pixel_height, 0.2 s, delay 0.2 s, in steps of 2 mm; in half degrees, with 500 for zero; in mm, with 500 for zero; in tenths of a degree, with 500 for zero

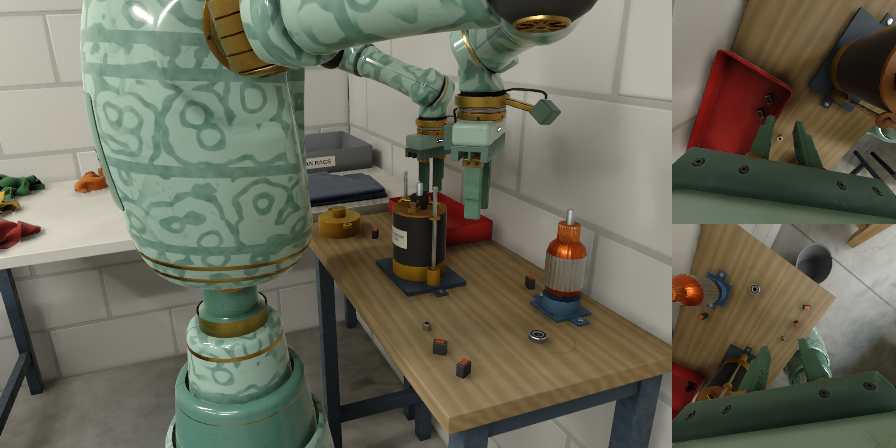R 187 232 693, 0 100 -1, -46 -1 -89, 39. L 196 327 1110, 0 100 -1, -82 -1 -57, 27. Base. Camera 1243, -2 34 94, 100 4 0

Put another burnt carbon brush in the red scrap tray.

R476204505 L427163493500561501500 B500500500
